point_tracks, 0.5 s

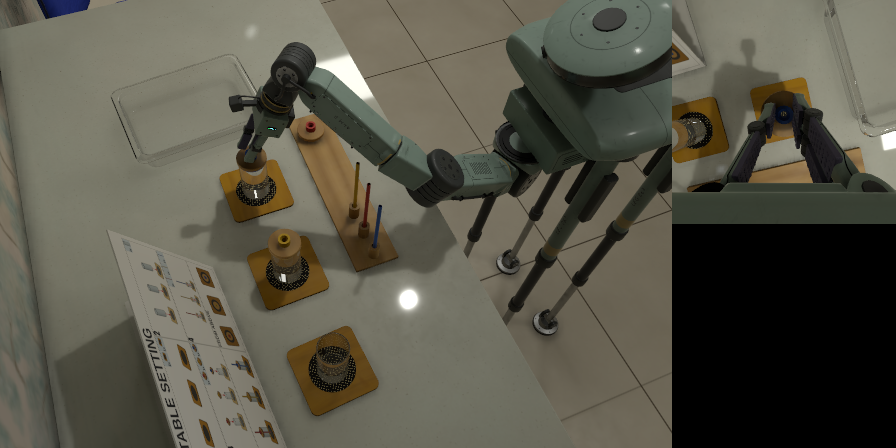R -181 -158 1308, -42 52 74, -15 -85 51, 21. Base. Camera 2236, 2 -53 -85
0: (268.9, 111.2, 1.219)
1: (250.1, 156.2, 1.298)
2: (248.6, 140.8, 1.319)
base: (0.000, 0.000, 0.000)

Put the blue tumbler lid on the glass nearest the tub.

0: (268.7, 111.7, 1.220)
1: (250.3, 159.2, 1.295)
2: (248.3, 138.6, 1.323)
